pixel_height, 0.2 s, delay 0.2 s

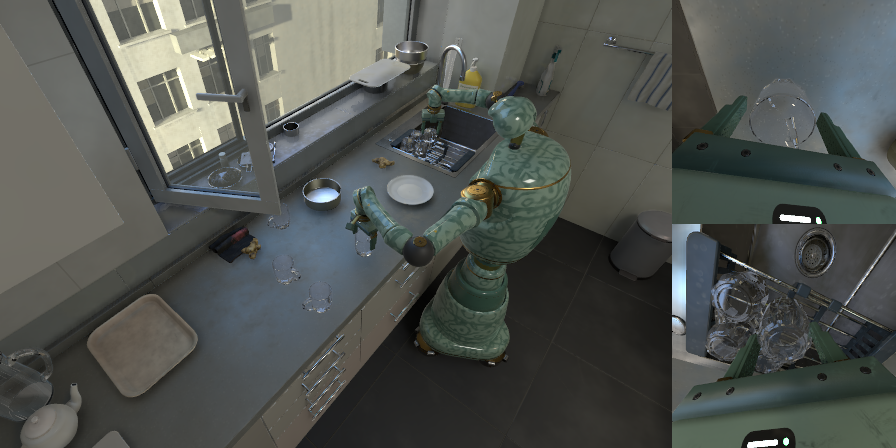R 477 1061 1756, 1 100 -1, 100 -1 -8, 69. L 74 1053 972, 0 100 0, -58 0 81, 98. Base. Camera 1137, -2 71 71, 100 3 0

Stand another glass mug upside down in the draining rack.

R428136042500501500490 L363241064500500500501 B500500500
